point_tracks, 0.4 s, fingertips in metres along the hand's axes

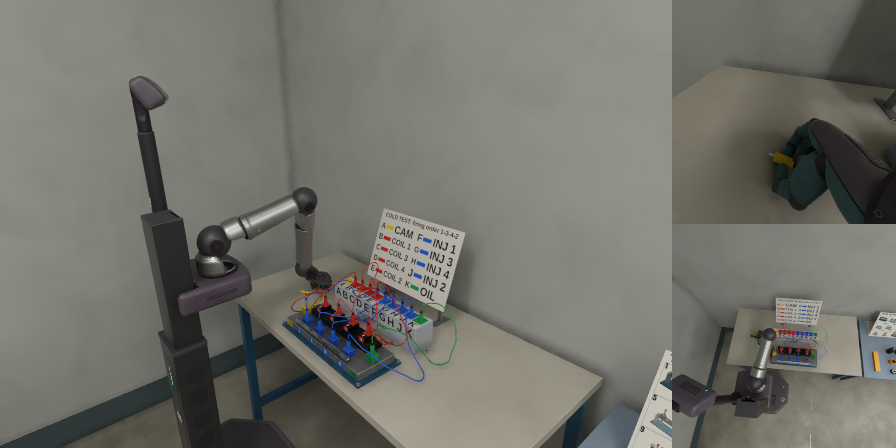R -77 296 1946, -19 68 71, 90 -18 40, 3, tips 18 33 105, 19 57 107, 6 43 73, -10 40 65, -22 39 59. Base. Camera 903, -4 -95 -32
0: (322.7, 270.7, 1.861)
1: (316.3, 286.6, 1.941)
2: (320.7, 285.5, 1.951)
3 thumb: (0.018, 0.033, 0.105)
4 index: (0.019, 0.057, 0.107)
5 middle: (0.006, 0.043, 0.073)
6 ring: (-0.010, 0.040, 0.065)
7 little: (-0.022, 0.039, 0.059)
base: (0.000, 0.000, 0.000)

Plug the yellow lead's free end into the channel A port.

0: (322.5, 268.9, 1.858)
1: (316.4, 284.8, 1.939)
2: (320.3, 283.8, 1.948)
3 thumb: (0.019, 0.042, 0.102)
4 index: (0.020, 0.048, 0.103)
5 middle: (0.006, 0.044, 0.069)
6 ring: (-0.010, 0.040, 0.061)
7 little: (-0.021, 0.040, 0.054)
